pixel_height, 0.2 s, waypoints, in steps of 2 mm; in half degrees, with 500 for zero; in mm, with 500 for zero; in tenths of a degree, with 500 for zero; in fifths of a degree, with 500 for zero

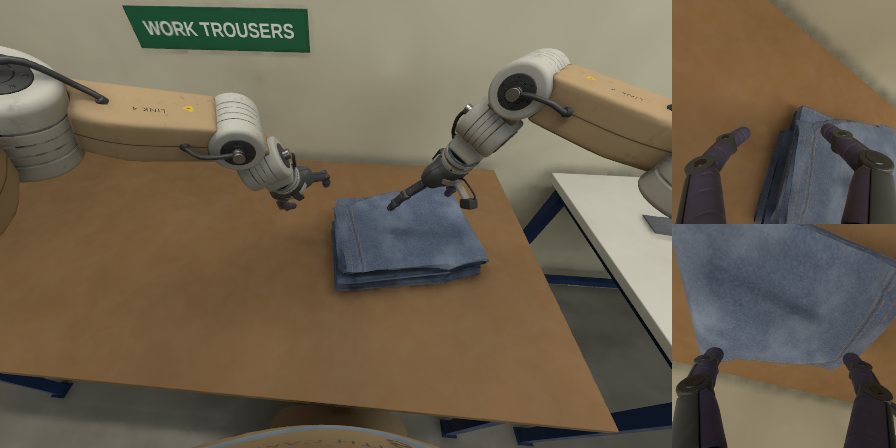R 194 430 451, -13 94 32, -94 -2 -33, 126, tips 0 -75 146, 0 74 146. L -67 442 478, 19 80 57, 84 -43 33, 78, tips 0 49 147, 0 -46 148. Base. Head 3 49. Camera 1414, 0 75 66, 100 0 0

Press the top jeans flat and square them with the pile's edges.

R394204487501510506500t500501500i500498500 L317194473503509504511t500503499i500493498 B500500500 E500498
